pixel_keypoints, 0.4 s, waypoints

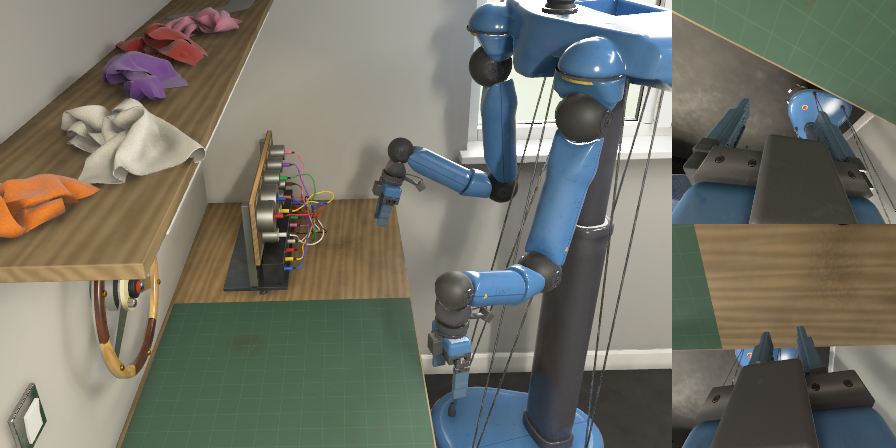R 135 -17 2006, -23 87 44, -13 -47 87, 36. L 241 326 1426, 3 88 48, -26 -45 85, 94. Base. Camera 1958, -3 -88 -48

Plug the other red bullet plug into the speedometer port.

done
